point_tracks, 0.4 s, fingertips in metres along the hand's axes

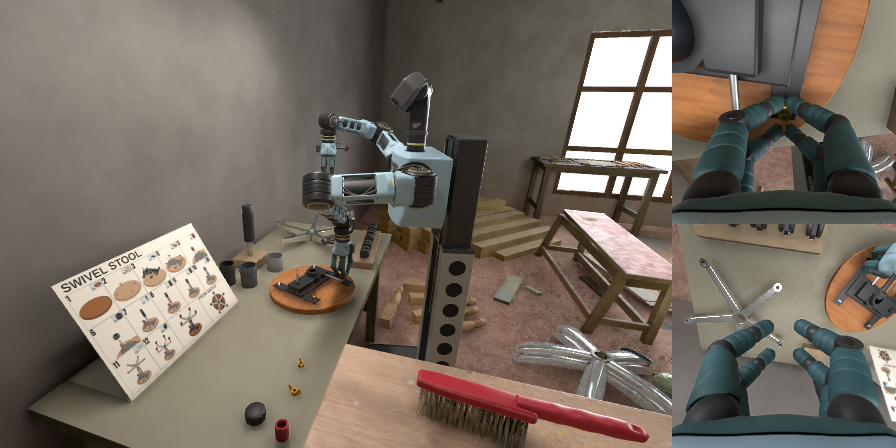R -34 -221 1450, -2 94 33, -8 33 -94, 20, tips 19 -18 131, 19 18 131, -19 18 131, -19 -18 131. L 23 186 1284, -2 94 33, 47 -29 84, 0, tips 18 8 130, 19 -6 131, -19 -7 131, -19 7 131. Base. Camera 670, 2 -94 -34
0: (327.6, 144.8, 1.410)
1: (327.8, 171.9, 1.469)
2: (326.8, 173.6, 1.431)
3 thumb: (0.019, -0.018, 0.131)
4 index: (0.019, 0.018, 0.131)
5 middle: (-0.019, 0.018, 0.131)
6 ring: (-0.019, -0.018, 0.131)
10: (341.6, 242.4, 1.244)
11: (342.0, 269.9, 1.292)
12: (339.7, 272.0, 1.276)
13 thumb: (0.018, 0.008, 0.130)
14 index: (0.019, -0.006, 0.131)
15 middle: (-0.019, -0.007, 0.131)
16 ring: (-0.019, 0.007, 0.131)
base: (0.000, 0.000, 0.000)

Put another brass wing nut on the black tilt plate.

0: (327.5, 144.8, 1.410)
1: (327.7, 171.9, 1.469)
2: (326.8, 173.6, 1.431)
10: (341.5, 242.7, 1.245)
11: (342.3, 269.8, 1.295)
12: (339.2, 272.6, 1.274)
13 thumb: (0.018, 0.013, 0.131)
14 index: (0.019, -0.011, 0.131)
15 middle: (-0.019, -0.012, 0.131)
16 ring: (-0.019, 0.012, 0.131)
